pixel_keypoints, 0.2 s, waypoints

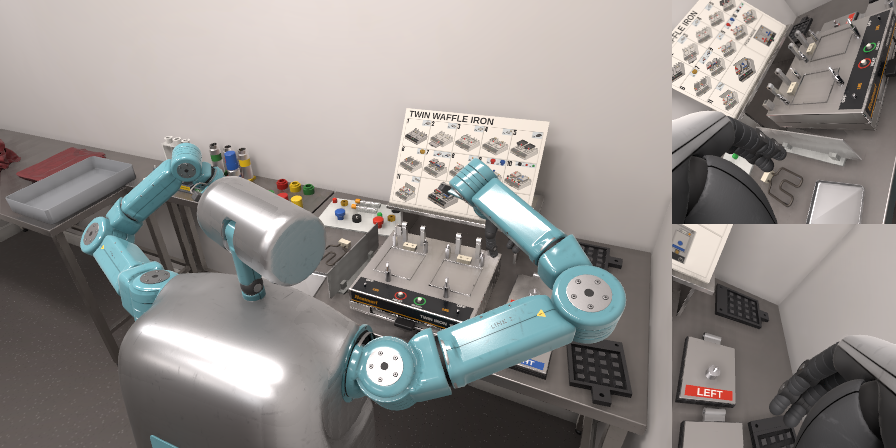R 357 52 1007, 9 84 54, 91 -28 30, 31, tips 15 24 124, 21 70 125, 4 70 125. L -218 1 1189, 9 84 54, -91 29 -30, 96, tips 15 12 123, 24 -105 124, 6 -106 125. Base. Camera 909, -9 -84 -54

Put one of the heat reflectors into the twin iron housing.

R671462501655541500676528501t500499500i500500500m500500500 L404436500i499500500m500500500 B555496501
